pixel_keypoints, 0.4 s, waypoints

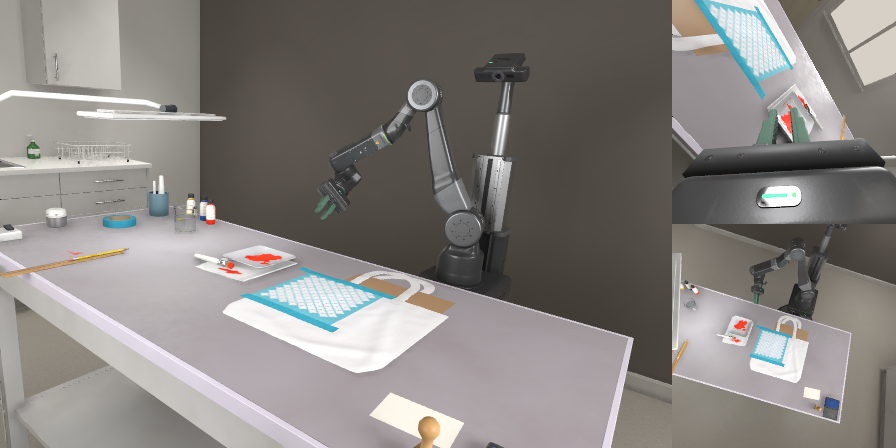R -46 -36 1448, -40 59 -70, -61 -75 -28, 18. Camera 450, 7 -97 -23

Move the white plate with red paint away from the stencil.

R485468504468512525463500516
